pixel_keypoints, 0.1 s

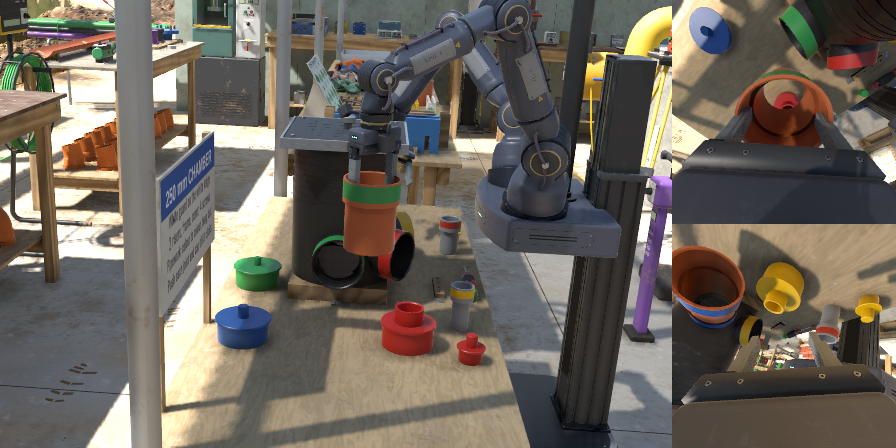R 184 -135 2333, 7 88 -46, 78 24 57, 70. L 76 -83 1681, -4 95 30, 75 -17 64, 91. Base. Camera 1420, 4 -95 -30

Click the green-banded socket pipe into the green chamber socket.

R557378500 L540352498557431500517442497 B500500500
